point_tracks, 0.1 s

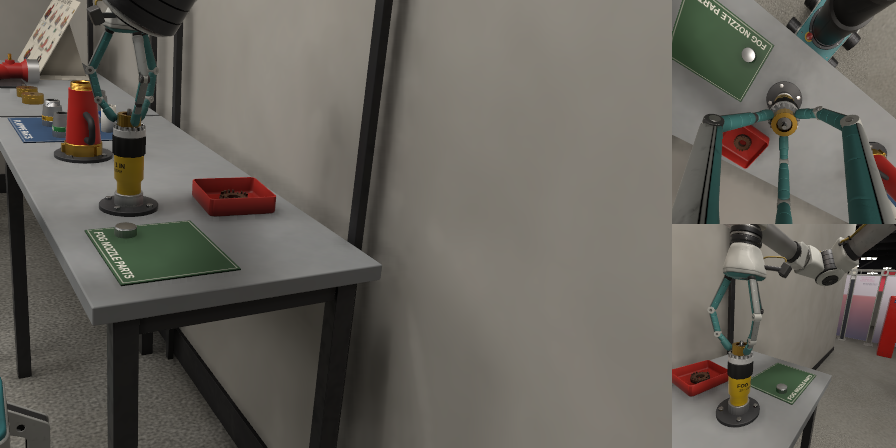R -360 -187 1199, -10 94 33, -59 -33 74, 39, tips 0 -25 199, 22 13 199, -23 13 199. Base. Camera 1189, 10 -94 -33
0: (128.7, 44.9, 1.159)
1: (134.7, 119.0, 1.177)
2: (122.3, 111.9, 1.221)
3: (0.000, -0.025, 0.199)
4: (0.022, 0.013, 0.199)
5: (-0.023, 0.013, 0.199)
base: (0.000, 0.000, 0.000)

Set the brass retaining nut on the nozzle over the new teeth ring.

0: (128.5, 42.9, 1.159)
1: (142.1, 117.1, 1.184)
2: (114.4, 110.1, 1.213)
3: (0.000, -0.031, 0.199)
4: (0.026, 0.016, 0.199)
5: (-0.027, 0.016, 0.199)
